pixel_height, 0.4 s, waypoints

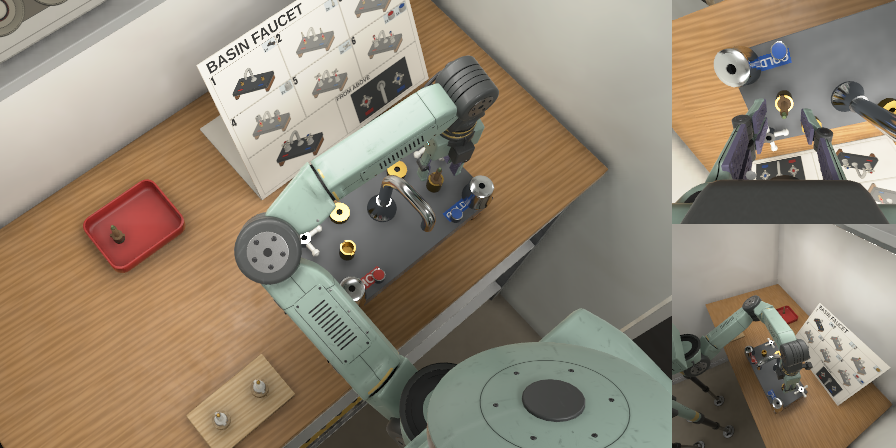R 232 1191 602, 0 100 0, -91 0 -42, 44. Base. Camera 1328, 4 92 38, 100 -5 0

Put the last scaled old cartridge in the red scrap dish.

R437165137500500500463 B500500500
